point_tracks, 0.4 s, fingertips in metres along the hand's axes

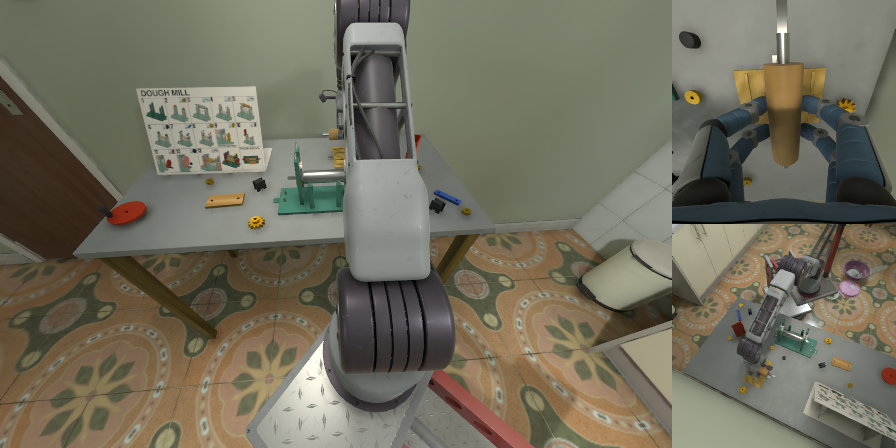R 33 -344 844, 0 68 73, -8 -73 68, 31, tips 18 -23 146, 18 25 146, -18 25 146, -18 -23 146. Base. Head -51 47. Camera 480, 0 -68 -73
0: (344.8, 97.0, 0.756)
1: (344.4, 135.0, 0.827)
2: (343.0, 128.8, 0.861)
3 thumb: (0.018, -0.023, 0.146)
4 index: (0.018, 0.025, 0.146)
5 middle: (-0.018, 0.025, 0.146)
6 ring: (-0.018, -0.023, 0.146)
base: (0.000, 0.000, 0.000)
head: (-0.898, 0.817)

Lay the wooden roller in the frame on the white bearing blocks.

0: (338.4, 86.1, 0.657)
1: (338.3, 129.3, 0.732)
2: (337.4, 124.6, 0.757)
3 thumb: (0.018, 0.011, 0.129)
4 index: (0.018, -0.022, 0.119)
5 middle: (-0.018, -0.021, 0.119)
6 ring: (-0.018, 0.023, 0.118)
head: (-0.895, 0.817)
